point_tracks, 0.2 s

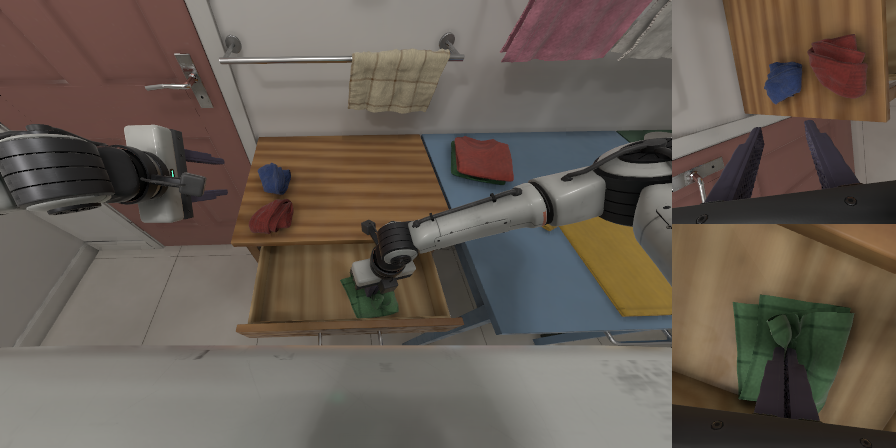R 93 180 604, -5 57 82, 97 -18 18, 2. L -244 -97 462, 5 -20 98, 2 98 19, 51. Base. Head 0 56. Camera 1328, 0 -56 -83
0: (379.1, 272.7, 0.505)
1: (365.7, 290.9, 0.602)
2: (373.5, 288.9, 0.606)
10: (172.2, 175.4, 0.345)
11: (218.6, 193.4, 0.469)
12: (214.5, 158.3, 0.455)
base: (0.000, 0.000, 0.000)
head: (0.000, 0.978)

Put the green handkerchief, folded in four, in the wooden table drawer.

0: (379.1, 272.7, 0.506)
1: (363.1, 291.5, 0.601)
2: (376.1, 288.2, 0.608)
10: (172.2, 175.5, 0.345)
11: (218.6, 193.5, 0.469)
12: (214.5, 158.4, 0.456)
head: (-0.001, 0.975)
